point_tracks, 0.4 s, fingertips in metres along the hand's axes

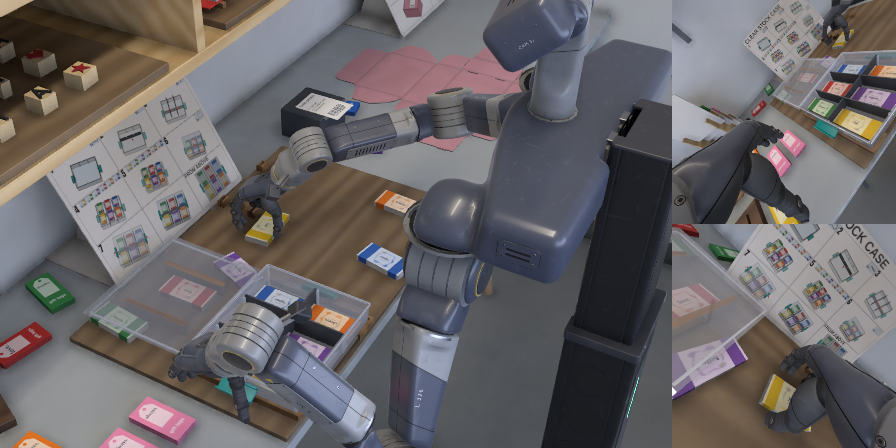R -155 5 1841, 0 78 62, -91 -26 33, 64, tips 15 8 125, 24 87 125, 7 87 125, -10 40 66, -22 39 60. L -169 243 1334, 0 78 62, 64 48 -60, 96, tips 15 12 123, 21 -106 124, 4 -106 125, -13 -107 122, -28 -104 102. Base. Camera 1188, 0 -79 -62
0: (254.5, 177.0, 1.767)
1: (276.5, 231.0, 1.828)
2: (239.7, 220.2, 1.855)
3 thumb: (0.015, 0.008, 0.125)
4 index: (0.024, 0.087, 0.125)
5 middle: (0.007, 0.087, 0.125)
6 ring: (-0.010, 0.040, 0.066)
7 little: (-0.022, 0.039, 0.060)
10: (212.7, 331.1, 1.259)
11: (242.5, 413.6, 1.299)
12: (197.2, 367.0, 1.368)
13 thumb: (0.015, 0.012, 0.123)
14 index: (0.021, -0.106, 0.124)
15 middle: (0.004, -0.106, 0.125)
16 ring: (-0.013, -0.107, 0.122)
17 little: (-0.028, -0.104, 0.102)
base: (0.000, 0.000, 0.000)

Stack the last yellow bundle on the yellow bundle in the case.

0: (254.8, 184.8, 1.778)
1: (273.4, 237.3, 1.841)
2: (243.3, 228.4, 1.864)
3 thumb: (0.015, 0.014, 0.125)
4 index: (0.024, 0.078, 0.125)
5 middle: (0.007, 0.078, 0.126)
7 little: (-0.021, 0.039, 0.060)
10: (212.7, 331.0, 1.259)
11: (242.5, 413.6, 1.299)
12: (197.2, 367.0, 1.369)
